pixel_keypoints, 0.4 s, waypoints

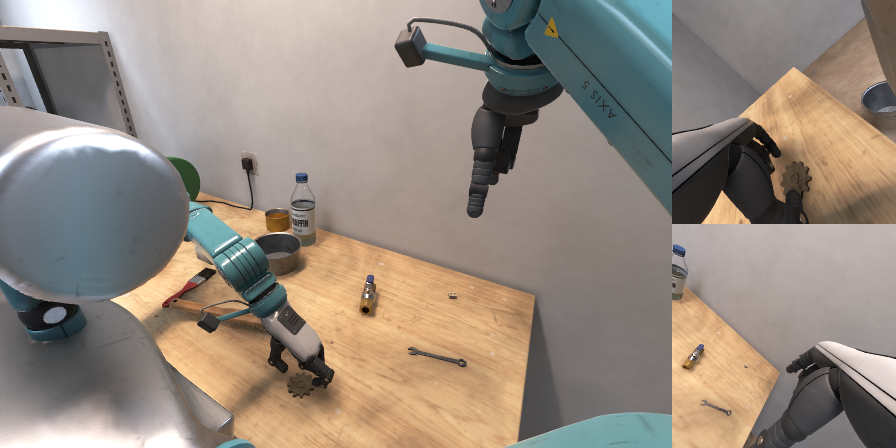R 177 -40 372, 0 89 45, 54 -38 75, 72, tips 15 -12 123, 16 105 124, 6 43 74. L -61 265 540, 0 89 45, -90 -19 38, 31, tips 15 -15 109, 16 -79 109, 6 -44 74. Camera 501, 0 -89 -45

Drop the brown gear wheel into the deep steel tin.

R673280500640465505654433496t500500500i500500500m500500499 L460666520451732519479751516t500500500i500500500m500500500
